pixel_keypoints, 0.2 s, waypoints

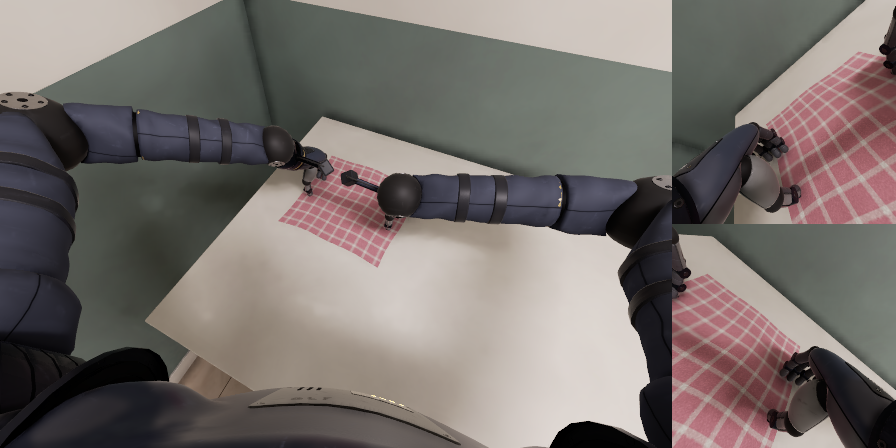R 141 -20 656, 1 56 83, 47 -73 49, 50, tips 15 14 124, 21 79 125, 4 80 125, -13 80 122, -28 82 109. L -53 -108 716, 0 56 83, -47 73 -49, 50, tips 15 -14 124, 21 -79 125, 4 -79 125, -13 -80 121, -28 -82 109. Base. Head 8 56. Camera 554, 0 -56 -83

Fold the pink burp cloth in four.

R565439509551502511560475505t500501500i500500500m500500500r500500500l500499500 L477388509474451511486429505t500500500i500500500m500500500r500500500l500500500 B500500500
